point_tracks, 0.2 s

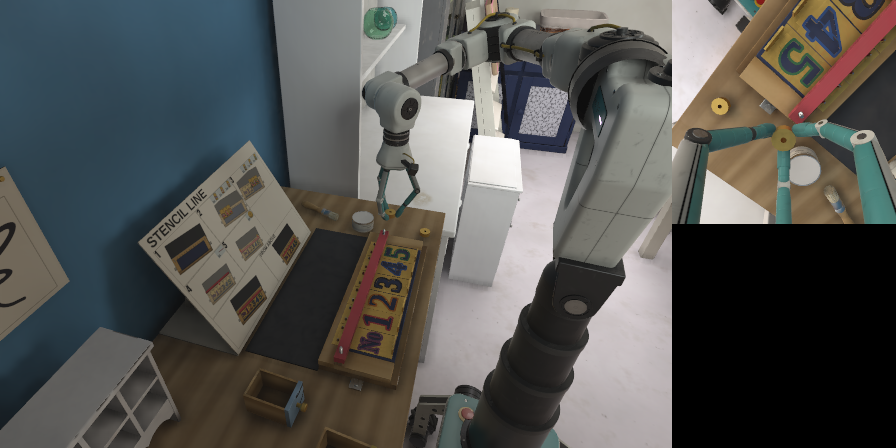R 140 -28 1071, 2 80 60, -99 -5 10, 21, tips 0 -17 199, 14 9 199, -15 9 199. Base. Camera 716, -2 -80 -60
0: (392.3, 171.6, 0.999)
1: (397.2, 212.5, 1.069)
2: (381.2, 211.7, 1.073)
3: (0.000, -0.017, 0.199)
4: (0.014, 0.009, 0.199)
5: (-0.015, 0.009, 0.199)
base: (0.000, 0.000, 0.000)

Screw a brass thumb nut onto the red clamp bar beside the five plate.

0: (388.0, 177.5, 0.984)
1: (390.1, 217.6, 1.058)
2: (379.9, 218.8, 1.054)
3: (0.000, -0.005, 0.195)
4: (-0.002, -0.002, 0.193)
5: (0.000, -0.001, 0.193)
